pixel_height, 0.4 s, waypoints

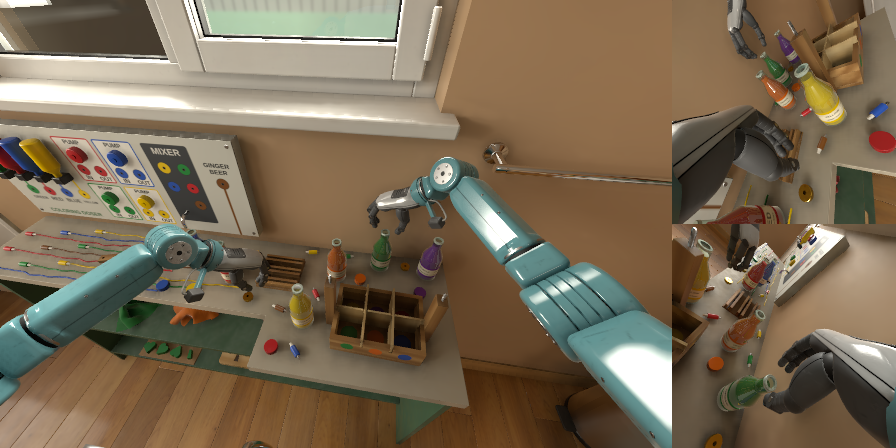R 134 466 482, 2 99 12, -89 -4 45, 46, tips 15 16 125, 21 77 126, 4 77 126. L -200 536 351, 0 100 0, -81 0 -58, 14, tips 15 -32 125, 21 -61 126, 4 -61 126. Base. Camera 639, 0 69 72, 100 0 0

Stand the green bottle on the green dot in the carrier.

R384234139500500500501t500500500i500500500m500500500 L254283103500500500501t499500500i500499500m500500500 B500500500
